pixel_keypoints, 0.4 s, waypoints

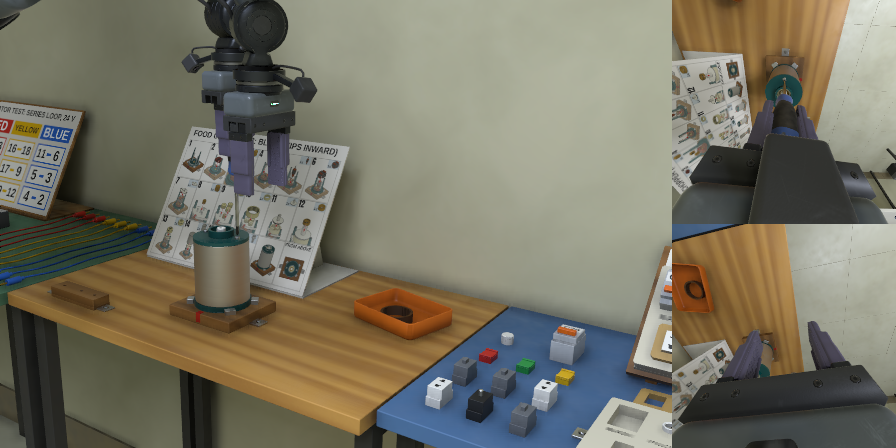R -103 -59 1050, -1 96 27, -56 22 -80, 62. L -163 -126 1243, 0 97 26, -68 19 -71, 30. Base. Camera 514, 1 -96 -27

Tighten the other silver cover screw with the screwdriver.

R423304500443427500405442500 L398279501395393510404389494 B500500500
